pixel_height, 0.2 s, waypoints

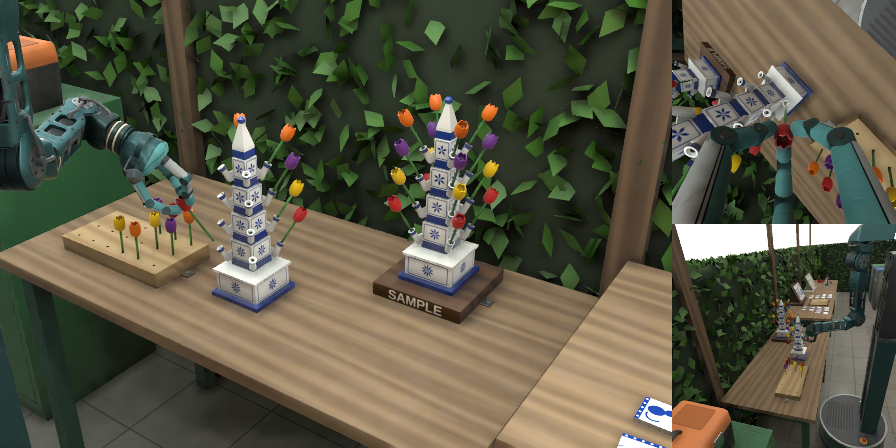R -307 617 1328, 53 85 8, -77 44 46, 19, tips 0 -18 152, 15 9 152, -15 9 152. Base. Camera 836, -1 45 89, 100 1 0

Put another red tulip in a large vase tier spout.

R182202215500500499485t500507497i490495495m510494495 B500500500
